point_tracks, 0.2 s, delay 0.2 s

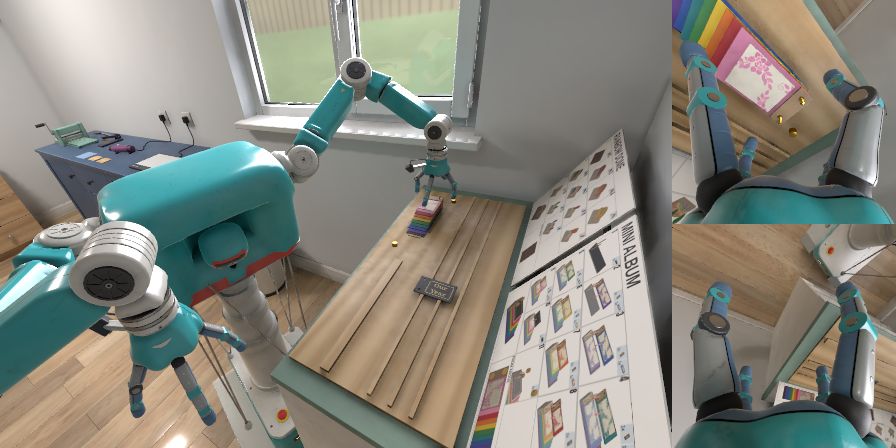R -205 216 452, 12 82 56, 79 -41 45, 126, tips 0 -73 123, 72 0 123, 0 72 123, -72 0 123. L 326 -104 1043, 13 82 56, -82 -23 53, 105, tips 0 60 123, 90 0 114, 0 -59 124, -94 0 110. Base. Camera 611, -13 -82 -56
0: (155.5, 319.1, 0.385)
1: (136.9, 408.4, 0.420)
2: (239.1, 344.1, 0.485)
3: (0.000, -0.073, 0.123)
4: (0.072, 0.000, 0.123)
5: (0.000, 0.072, 0.123)
6: (-0.072, 0.000, 0.123)
10: (435.7, 157.6, 0.975)
11: (415.7, 188.3, 1.075)
12: (453.0, 195.2, 1.010)
13: (0.000, 0.060, 0.123)
14: (0.090, 0.000, 0.114)
15: (0.000, -0.059, 0.124)
16: (-0.094, 0.000, 0.110)
base: (0.000, 0.000, 0.000)

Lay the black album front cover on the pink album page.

0: (155.6, 319.3, 0.385)
1: (137.1, 408.5, 0.419)
2: (239.2, 344.2, 0.485)
10: (436.6, 167.2, 0.907)
11: (416.0, 197.3, 1.014)
12: (454.2, 209.0, 0.934)
13: (0.000, 0.061, 0.123)
14: (0.094, 0.000, 0.110)
15: (0.000, -0.061, 0.123)
16: (-0.097, 0.000, 0.107)
